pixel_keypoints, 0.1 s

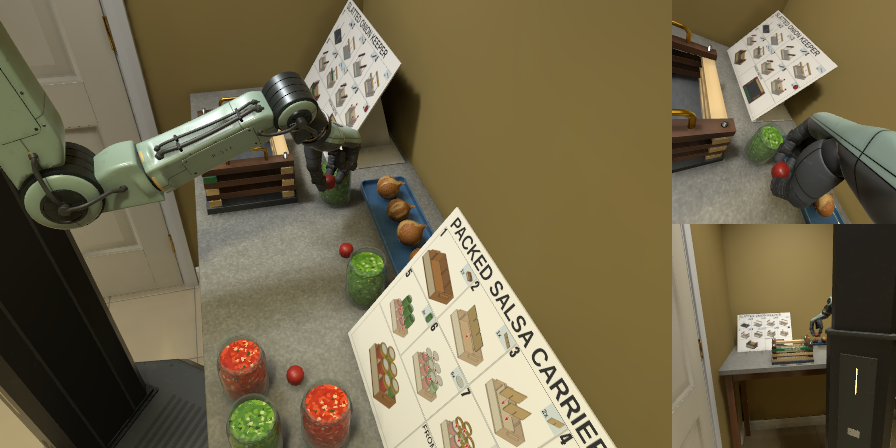R -15 -91 968, -1 73 68, 59 -55 59, 19, tips 19 36 148, 31 75 150, 8 74 149, -13 52 67. Base. Camera 711, 2 -73 -68

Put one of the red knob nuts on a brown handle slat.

R475317496472402501479394492t502518495i498491497m500492497r500500500 B500500500
